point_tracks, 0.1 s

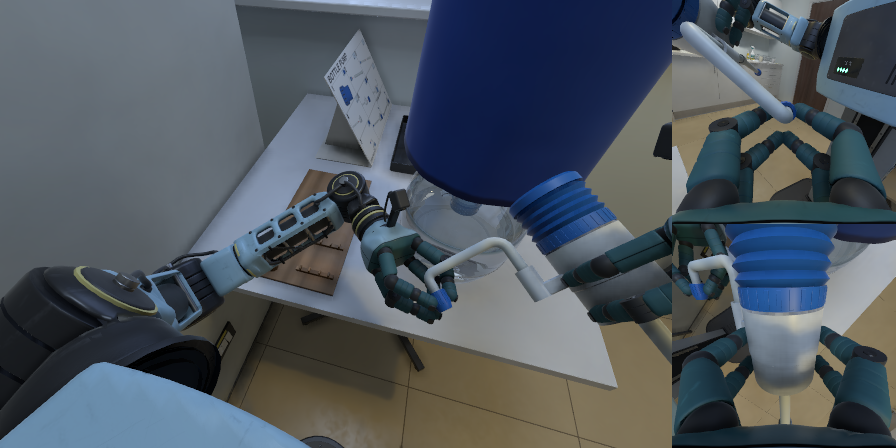R 275 54 297, -10 46 88, 92 -30 26, 63, tips 18 -40 131, 19 39 131, -19 39 131, -19 -39 131. L 121 99 379, 44 65 -62, -89 22 -39, 13, tips 18 16 130, 19 -13 131, -19 -6 130, -19 4 131. Base. Head 35 48. Camera 1312, 0 -67 -74
0: (793.7, 220.4, 0.191)
1: (588.2, 294.0, 0.286)
2: (646.5, 264.1, 0.307)
3: (0.018, -0.040, 0.131)
4: (0.019, 0.039, 0.131)
5: (-0.019, 0.039, 0.131)
6: (-0.019, -0.039, 0.131)
10: (381.2, 236.9, 0.453)
11: (422.3, 307.0, 0.372)
12: (442.7, 298.3, 0.385)
13: (0.018, 0.016, 0.130)
14: (0.019, -0.013, 0.131)
15: (-0.019, -0.006, 0.130)
16: (-0.019, 0.004, 0.131)
base: (0.000, 0.000, 0.000)
head: (0.611, 0.837)

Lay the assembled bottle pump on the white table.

0: (793.9, 219.7, 0.190)
1: (593.7, 291.0, 0.287)
2: (641.6, 266.4, 0.305)
3: (0.018, -0.005, 0.122)
4: (0.023, -0.014, 0.108)
5: (-0.015, -0.013, 0.108)
6: (-0.015, 0.013, 0.108)
10: (364.6, 237.9, 0.431)
11: (423.7, 304.6, 0.363)
12: (429.0, 303.2, 0.379)
13: (0.018, -0.003, 0.121)
14: (0.019, 0.017, 0.113)
15: (-0.019, 0.022, 0.111)
16: (-0.019, -0.027, 0.110)
